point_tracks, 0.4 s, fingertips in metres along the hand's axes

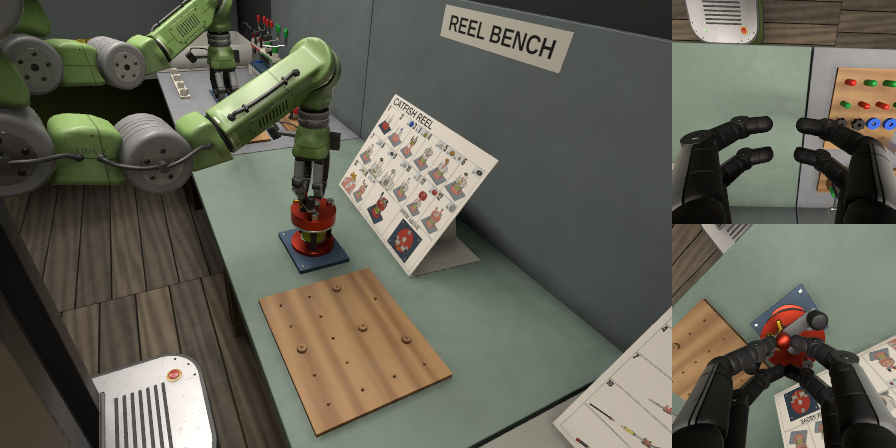R -50 -67 833, -6 82 58, 17 -56 81, 13, tips 18 -15 147, 18 14 146, -18 6 144, -18 -6 144. L -317 -355 1144, -5 82 57, -43 -54 73, 22, tips 18 19 130, 18 -19 131, -18 -19 131, -18 19 131. Base. Camera 588, 6 -82 -57
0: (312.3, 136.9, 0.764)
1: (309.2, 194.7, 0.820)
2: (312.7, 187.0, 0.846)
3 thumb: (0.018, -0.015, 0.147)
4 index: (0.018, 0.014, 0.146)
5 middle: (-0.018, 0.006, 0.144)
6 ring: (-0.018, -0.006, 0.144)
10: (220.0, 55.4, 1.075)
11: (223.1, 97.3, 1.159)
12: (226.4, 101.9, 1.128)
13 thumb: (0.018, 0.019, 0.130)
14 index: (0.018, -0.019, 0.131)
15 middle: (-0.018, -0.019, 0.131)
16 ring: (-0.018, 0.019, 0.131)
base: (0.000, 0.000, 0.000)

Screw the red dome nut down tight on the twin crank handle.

0: (312.9, 129.8, 0.757)
1: (310.5, 188.6, 0.813)
2: (312.4, 181.1, 0.839)
3 thumb: (0.018, -0.016, 0.147)
4 index: (0.018, 0.015, 0.146)
5 middle: (-0.018, 0.007, 0.143)
10: (219.9, 55.4, 1.075)
11: (223.0, 97.3, 1.159)
12: (226.3, 101.9, 1.128)
13 thumb: (0.018, 0.020, 0.130)
